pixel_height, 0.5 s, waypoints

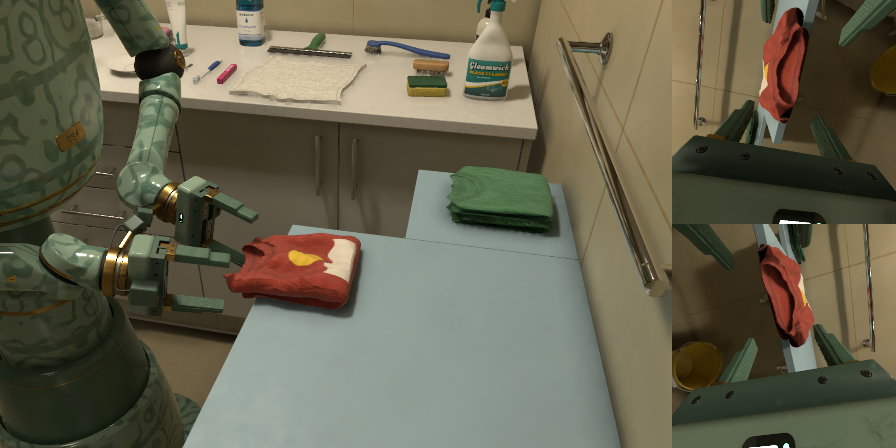R -166 529 633, 98 21 7, 21 -98 -4, 80. L -142 528 743, 88 20 -44, -21 98 2, 80. Base. Camera 539, 0 56 83, 100 0 0

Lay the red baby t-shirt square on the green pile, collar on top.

R244286009500500500500 L267242010500500500500 B500500500
